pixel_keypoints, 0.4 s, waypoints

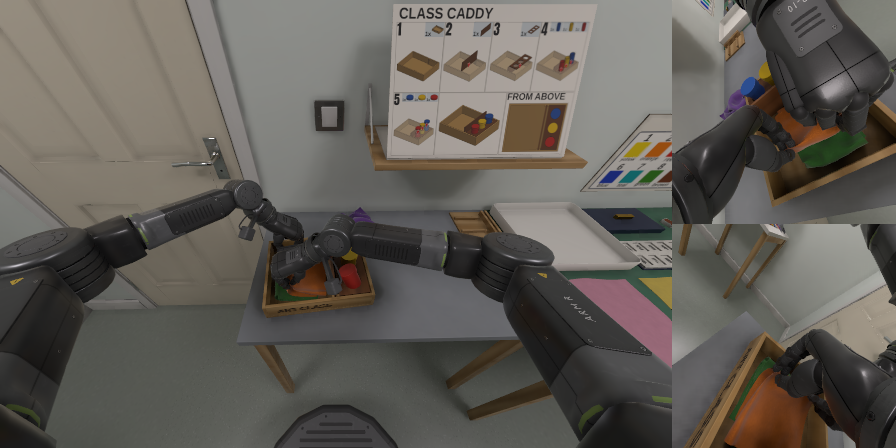R -124 153 608, -15 60 78, -98 1 -19, 0, tips 13 36 124, 24 49 125, 6 50 126, -10 43 56, -22 42 51. L -137 84 679, -14 72 68, -98 0 -19, 0, tips 16 -36 125, 24 -50 125, 6 -51 125, -10 -43 56, -22 -42 51. Base. Head 0 42. Camera 610, 0 -72 -70

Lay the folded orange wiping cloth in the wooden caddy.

R446562522451593519443593519t504514496i498495498m499492496r500500500l500500500 L448506520444548517451548517t501483494i498506497m499507497r500500500l500500500 B500500500
